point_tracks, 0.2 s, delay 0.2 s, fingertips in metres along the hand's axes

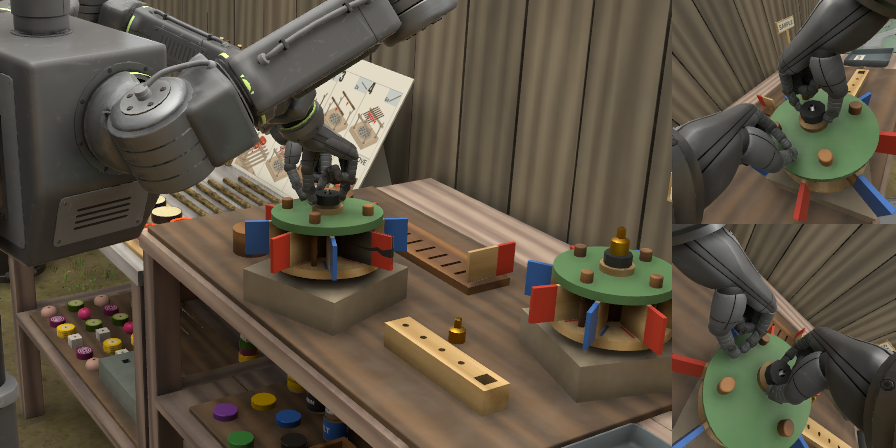R -11 -42 1591, -3 93 35, 86 -16 49, 21, tips 13 16 105, 13 63 106, 6 36 62, -8 34 55, -18 32 50. L -40 -43 1648, -1 100 -7, -100 -1 -2, 0, tips 16 -32 103, 14 -46 103, 6 -37 60, -8 -34 54, -18 -33 48. Base. Camera 705, 3 -93 -36
0: (329.5, 111.5, 1.548)
1: (314.3, 195.5, 1.580)
2: (339.4, 191.4, 1.601)
3 thumb: (0.013, 0.016, 0.105)
4 index: (0.013, 0.063, 0.106)
5 middle: (0.006, 0.036, 0.062)
6 ring: (-0.008, 0.034, 0.055)
7 little: (-0.018, 0.032, 0.050)
10: (308.7, 112.7, 1.655)
11: (300.8, 193.4, 1.647)
12: (314.4, 193.6, 1.648)
13 thumb: (0.016, -0.032, 0.103)
14 index: (0.014, -0.046, 0.103)
15 middle: (0.006, -0.037, 0.060)
16 ring: (-0.008, -0.034, 0.054)
17 little: (-0.018, -0.033, 0.048)
base: (0.000, 0.000, 0.000)

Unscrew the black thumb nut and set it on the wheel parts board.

0: (331.0, 111.8, 1.549)
1: (321.5, 194.9, 1.586)
2: (335.0, 192.7, 1.597)
3 thumb: (0.015, 0.039, 0.098)
4 index: (0.016, 0.039, 0.099)
5 middle: (0.006, 0.036, 0.059)
6 ring: (-0.008, 0.034, 0.053)
7 little: (-0.017, 0.032, 0.048)
10: (308.5, 118.6, 1.658)
11: (297.8, 199.1, 1.650)
12: (315.5, 199.6, 1.650)
13 thumb: (0.013, -0.026, 0.105)
14 index: (0.013, -0.053, 0.105)
17 little: (-0.017, -0.033, 0.048)
